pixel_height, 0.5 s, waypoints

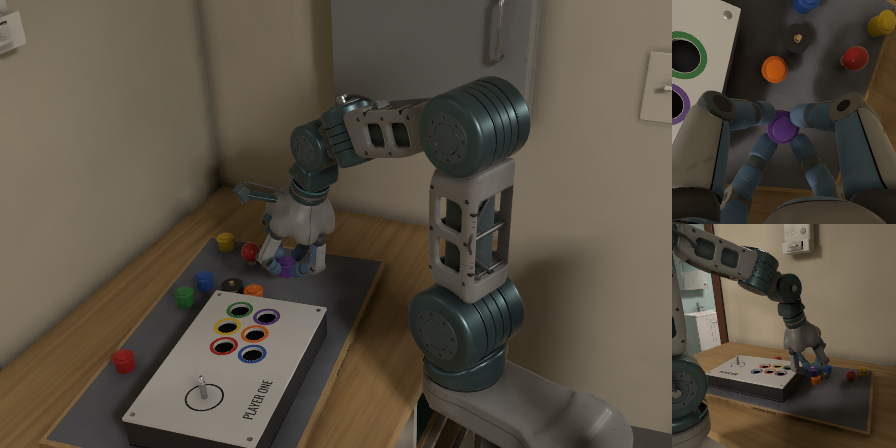R -108 719 1090, -27 92 27, 69 0 72, 29, tips 0 -25 157, 22 0 156, 0 23 156, -23 0 156. Base. Camera 821, -2 51 86, 100 4 0

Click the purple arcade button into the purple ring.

R270286118499484500485t500504499i495500498m500493497r505500497 B500500500
